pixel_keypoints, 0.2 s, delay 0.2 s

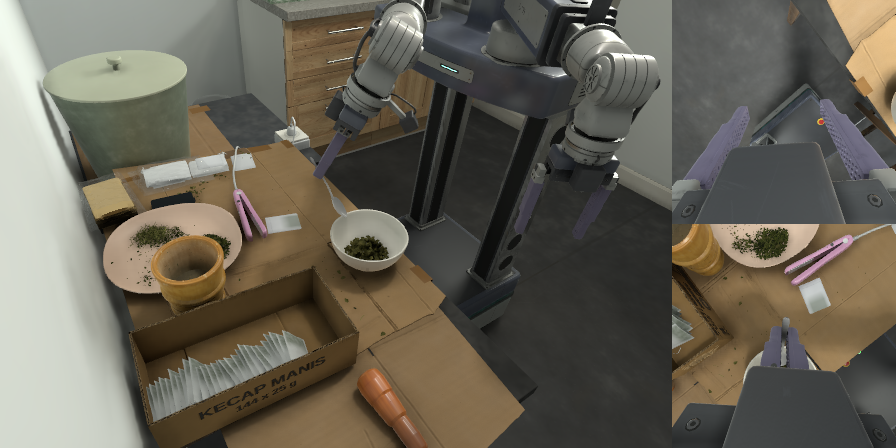R -25 -96 741, -46 64 61, 21 -59 78, 5. L 340 6 678, -4 76 65, -99 -10 6, 80. Camera 608, 4 -76 -65

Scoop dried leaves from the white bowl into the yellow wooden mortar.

R533338489495426486497412491 L742408500
